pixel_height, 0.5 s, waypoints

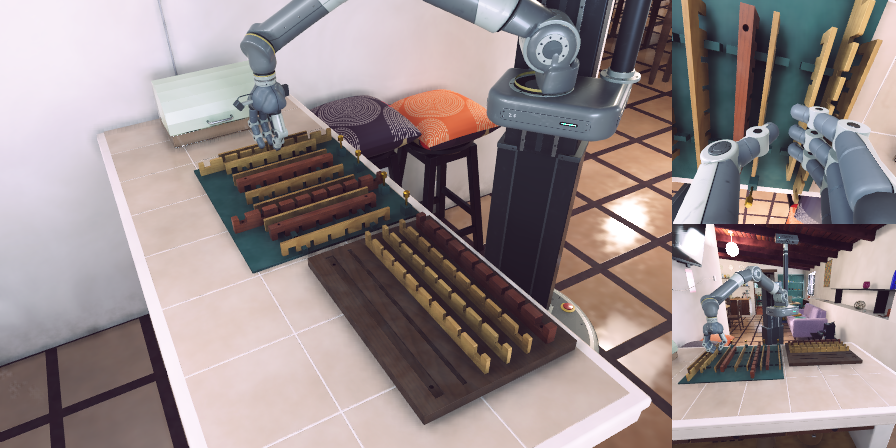R -223 697 1412, -1 100 3, -57 -3 82, 13, tips 0 -19 176, 30 17 178, 0 17 178, -30 18 179. Base. Camera 794, -4 58 81, 100 6 0

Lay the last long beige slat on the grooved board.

R263135082500517501501t500500500i500500500m500500500r500500500 B500500500
